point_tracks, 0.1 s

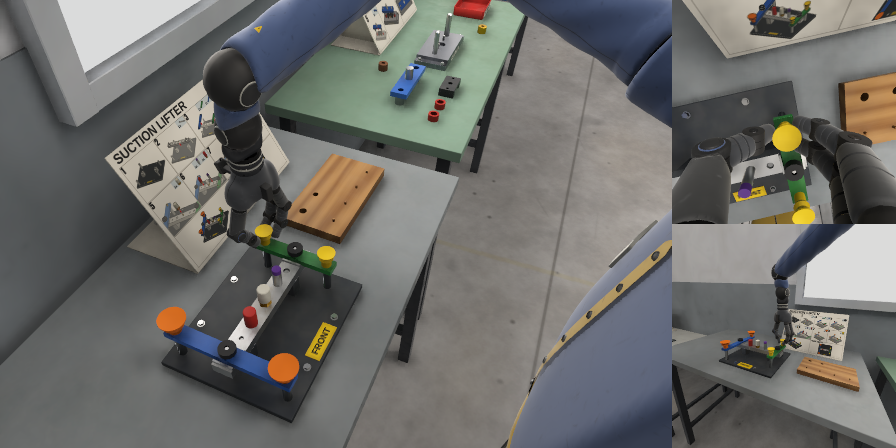R -149 17 1036, 4 67 74, 64 -58 50, 21, tips 0 -22 176, 15 20 178, -15 21 178. Base. Camera 856, 0 -71 -71
0: (251.5, 188.3, 0.948)
1: (253.8, 237.4, 1.026)
2: (268.2, 225.5, 1.046)
3: (0.000, -0.022, 0.176)
4: (0.015, 0.020, 0.178)
5: (-0.015, 0.021, 0.178)
base: (0.000, 0.000, 0.000)

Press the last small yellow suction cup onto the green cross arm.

0: (251.1, 188.2, 0.948)
1: (250.9, 239.4, 1.023)
2: (270.2, 223.3, 1.050)
3: (0.000, -0.031, 0.176)
4: (0.015, 0.030, 0.178)
5: (-0.015, 0.030, 0.178)
